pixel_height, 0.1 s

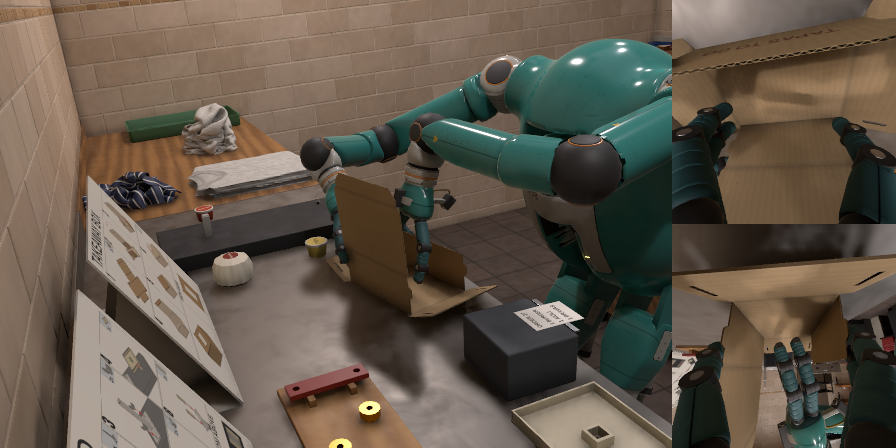R 29 480 1115, 43 64 -64, 83 0 56, 126, tips 0 -75 145, 12 74 146, -12 75 146. L 74 482 1037, -27 96 -8, 38 3 -92, 111, tips 0 64 146, 12 -64 147, -12 -64 147. Base. Camera 542, -3 36 93, 100 10 0

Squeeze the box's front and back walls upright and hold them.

R374245060500500500499t500501500i500500500m500498501 L408245092508497504505t500503499i500497499m500498499 B500500500
